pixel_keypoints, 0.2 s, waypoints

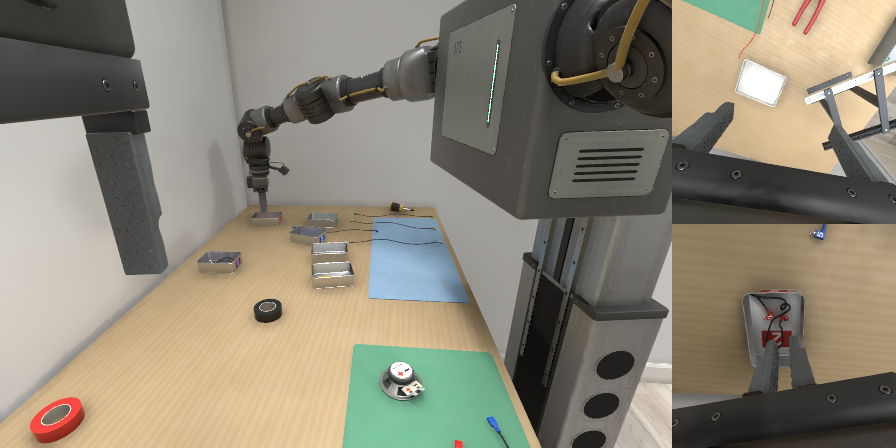R -251 -56 1195, 2 93 37, 15 36 -92, 14. L -103 37 130, 3 93 36, 3 36 -93, 110. Base. Camera 433, -3 -93 -36

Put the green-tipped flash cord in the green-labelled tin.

R422412489424461488428465492 L111099500 B500500500
